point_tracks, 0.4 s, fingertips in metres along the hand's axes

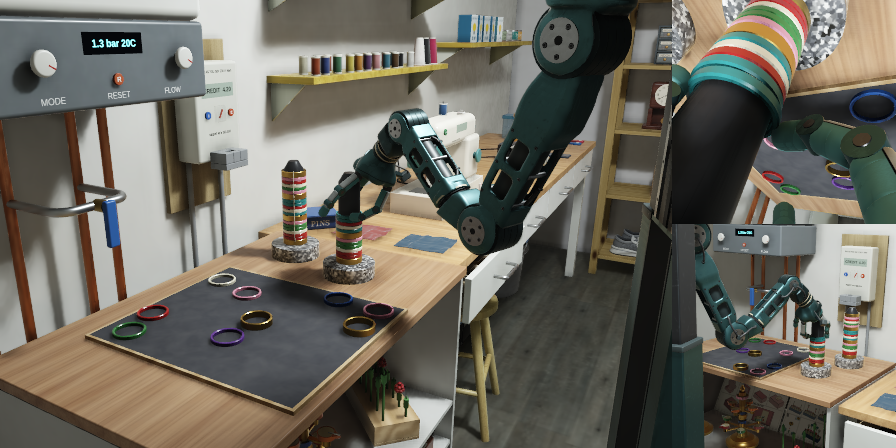R 37 -16 1311, -42 87 26, 12 34 -93, 87, tips 0 -71 152, 0 0 145, -73 42 153. Base. Camera 523, 0 -96 -30
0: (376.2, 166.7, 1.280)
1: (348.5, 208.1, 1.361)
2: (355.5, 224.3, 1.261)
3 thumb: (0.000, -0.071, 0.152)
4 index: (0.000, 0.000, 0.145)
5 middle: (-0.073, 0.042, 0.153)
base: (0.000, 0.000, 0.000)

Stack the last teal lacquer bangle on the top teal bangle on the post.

0: (376.2, 166.6, 1.280)
1: (348.1, 207.0, 1.368)
2: (356.0, 225.3, 1.255)
3 thumb: (0.000, -0.084, 0.150)
4 index: (-0.007, -0.004, 0.140)
